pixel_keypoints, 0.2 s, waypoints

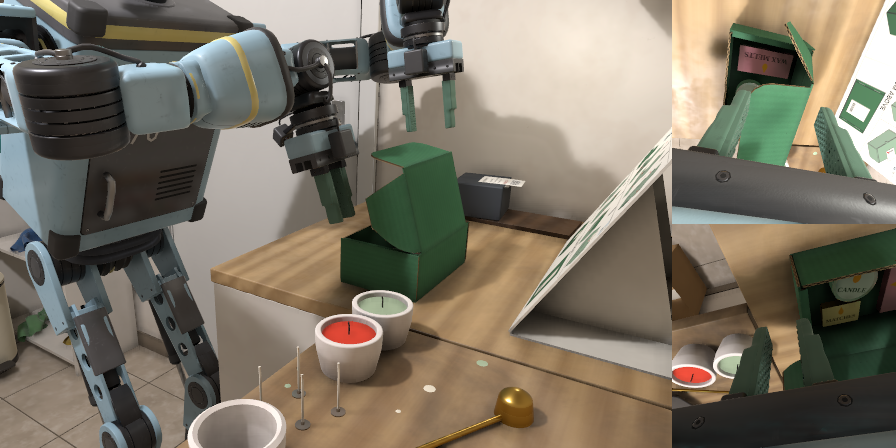R 7 -17 763, 27 95 15, 54 -27 80, 23. L 155 -167 857, 12 97 19, 83 1 -56, 58. Base. Camera 1185, 1 -95 -30

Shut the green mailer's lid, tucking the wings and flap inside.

R475332435485466456500454452 L601246550621352556585354545 B500500500
